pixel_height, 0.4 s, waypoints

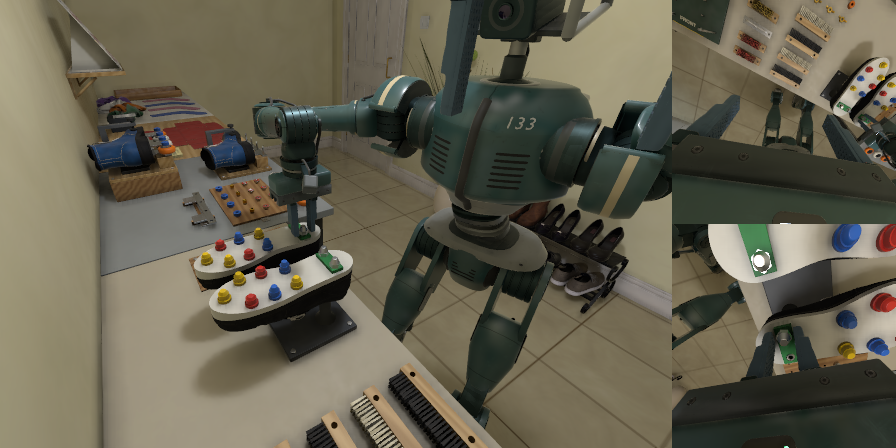R -66 354 571, 1 100 0, -86 0 -51, 26. L 136 46 225, 0 100 0, -74 0 68, 110. Base. Camera 527, 0 52 86, 100 -1 0

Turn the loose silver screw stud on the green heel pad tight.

R302226173499401500500 L538108481
